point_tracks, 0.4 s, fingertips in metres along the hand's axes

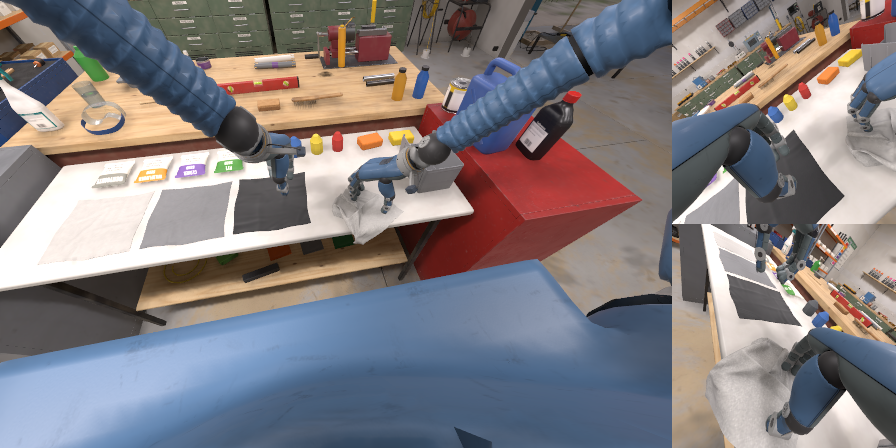R 130 -87 858, 0 58 82, -83 -46 32, 101, tips 26 13 199, 37 138 200, 7 141 199, -22 138 194. L -167 -140 738, 0 57 82, 2 82 -57, 45, tips 27 -39 198, 37 -111 200, 7 -111 200, -22 -112 193. Camera 1473, 0 -58 -81
0: (373.2, 177.0, 0.760)
1: (383.1, 207.2, 0.838)
2: (355.3, 193.7, 0.878)
3 thumb: (0.026, 0.013, 0.199)
4 index: (0.037, 0.138, 0.200)
5 middle: (0.007, 0.141, 0.199)
6 ring: (-0.022, 0.138, 0.194)
10: (276.6, 150.0, 0.640)
11: (283.4, 187.7, 0.720)
12: (285.5, 173.5, 0.757)
13 thumb: (0.027, -0.039, 0.198)
14 index: (0.037, -0.111, 0.200)
15 middle: (0.007, -0.111, 0.200)
16 ring: (-0.022, -0.112, 0.193)

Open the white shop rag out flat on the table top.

0: (367.0, 182.2, 0.748)
1: (378.8, 208.4, 0.838)
2: (347.5, 202.3, 0.854)
3 thumb: (0.026, 0.012, 0.198)
4 index: (0.037, 0.137, 0.200)
5 middle: (0.007, 0.138, 0.199)
6 ring: (-0.022, 0.133, 0.194)
10: (276.7, 150.0, 0.640)
11: (283.4, 187.7, 0.720)
12: (285.6, 173.6, 0.757)
13 thumb: (0.027, -0.040, 0.197)
14 index: (0.037, -0.110, 0.199)
15 middle: (0.007, -0.111, 0.199)
